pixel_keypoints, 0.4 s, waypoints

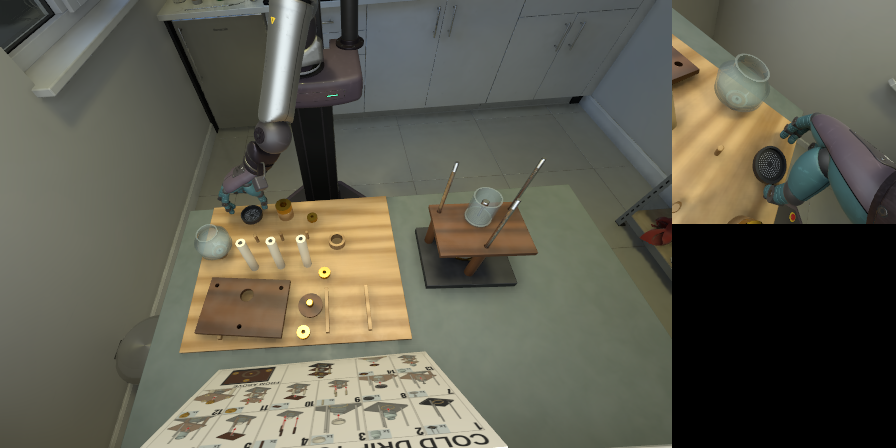R -232 -46 790, 6 58 81, -100 7 2, 71, tips 15 4 124, 24 90 126, 6 90 125, -10 40 66, -21 39 59. Base. Camera 662, -5 -58 -82

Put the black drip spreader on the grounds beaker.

R401439537430483533401485533t500500500i500500500m500500500r500500500l500500500
